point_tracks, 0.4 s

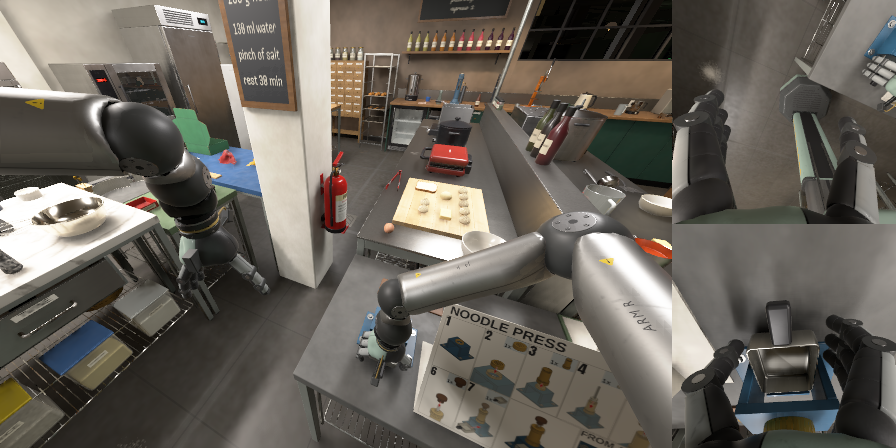R 132 381 639, 5 71 70, -92 -24 31, 96, tips 0 -58 145, 23 55 147, 0 56 147, -23 56 147. L -221 125 455, 0 81 59, 100 5 -7, 126, tips 0 76 145, 23 -74 147, 0 -74 147, -23 -74 147. Base. Camera 715, 0 -81 -59
0: (386.2, 342.1, 0.555)
1: (402.0, 365.3, 0.621)
2: (362.0, 348.2, 0.656)
3: (0.000, -0.058, 0.145)
4: (0.023, 0.055, 0.147)
5: (0.000, 0.056, 0.147)
6: (-0.023, 0.056, 0.147)
10: (206.4, 239.6, 0.384)
11: (261.5, 287.2, 0.450)
12: (192.2, 282.3, 0.460)
13: (0.000, 0.076, 0.145)
14: (0.023, -0.074, 0.147)
15: (0.000, -0.074, 0.147)
16: (-0.023, -0.074, 0.147)
base: (0.000, 0.000, 0.000)

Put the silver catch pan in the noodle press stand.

0: (383.5, 359.8, 0.525)
1: (400.9, 382.8, 0.589)
2: (359.1, 363.7, 0.626)
3: (0.000, -0.057, 0.145)
10: (206.3, 239.7, 0.384)
11: (261.4, 287.3, 0.450)
12: (192.0, 282.4, 0.460)
